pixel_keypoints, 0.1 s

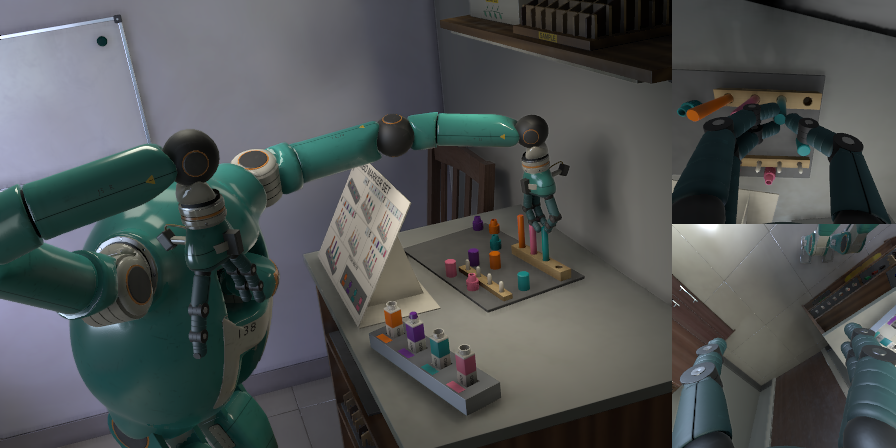R -151 130 1045, 15 92 37, 37 -40 84, 126, tips 0 -75 146, 12 74 147, -12 74 147. L 479 6 1723, 24 88 40, 37 30 -88, 5, tips 0 10 141, 12 -13 144, -12 -11 144. Base. Camera 832, -14 -92 -37

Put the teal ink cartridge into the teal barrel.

R373521500 L700433500713508495700499506t500513505i500493503m500490503 B500500500
